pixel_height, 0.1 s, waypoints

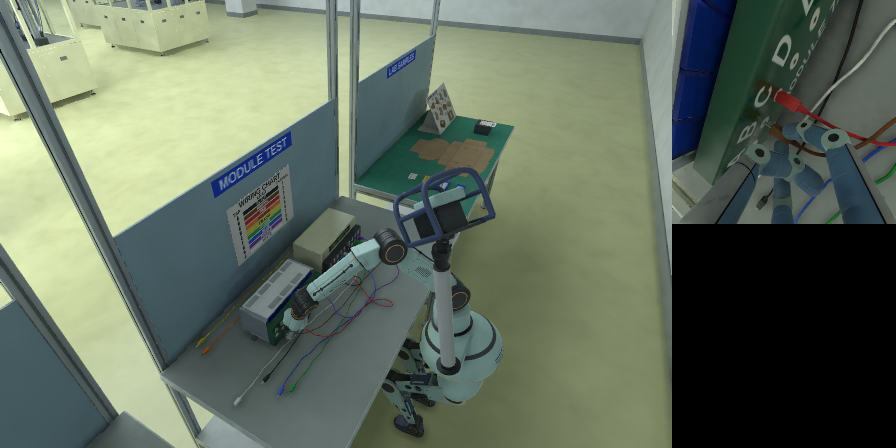R -202 1287 991, -32 92 22, 77 39 -51, 18, tips 0 28 100, 11 1 143, -11 3 143. Base. Camera 1350, -1 61 79, 100 1 0

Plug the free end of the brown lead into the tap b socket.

R288329063500500500485t500500500i481499490m518498490 B500500500
